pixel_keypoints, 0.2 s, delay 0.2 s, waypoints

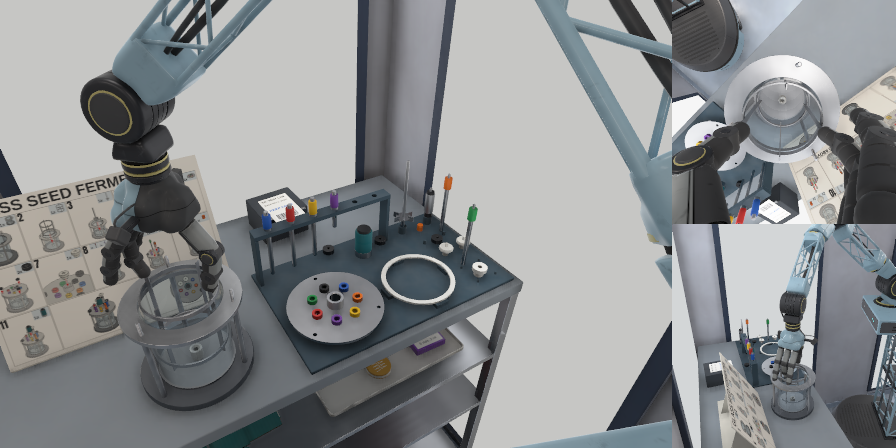R -254 76 720, -1 82 58, -97 -15 20, 93, tips 0 -59 176, 30 95 176, 0 58 178, -30 99 175. Camera 690, -1 -82 -58

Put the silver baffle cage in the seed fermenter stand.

R323481505367583507312567503t500522499i500500500m500467496r500500500
